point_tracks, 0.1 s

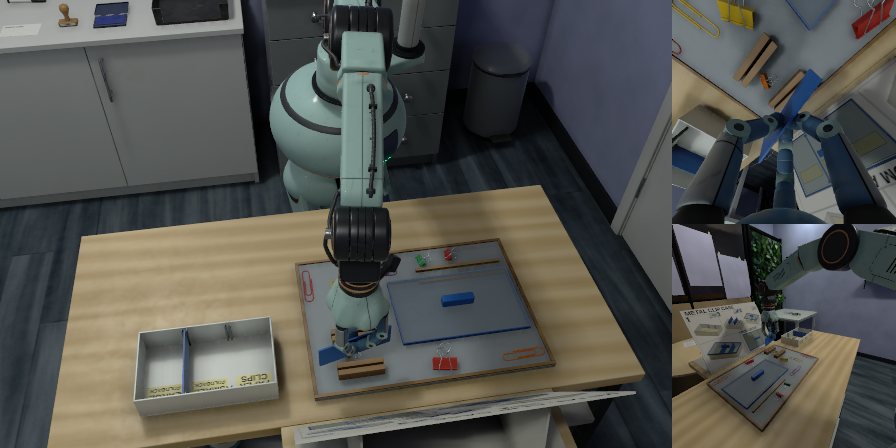R 32 191 1047, -1 71 71, 37 66 -65, 0, tips 0 -8 146, 6 5 145, -4 5 146. Base. Camera 982, -1 -70 -72
0: (357.0, 294.5, 0.962)
1: (352.3, 336.5, 1.054)
2: (357.2, 346.1, 1.041)
3: (0.000, -0.008, 0.146)
4: (0.006, 0.005, 0.145)
5: (-0.004, 0.005, 0.146)
base: (0.000, 0.000, 0.000)

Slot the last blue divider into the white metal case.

0: (345.3, 288.5, 0.954)
1: (334.2, 322.9, 1.057)
2: (354.3, 350.1, 1.020)
3: (0.000, 0.022, 0.124)
4: (-0.027, -0.015, 0.112)
5: (0.028, -0.017, 0.110)
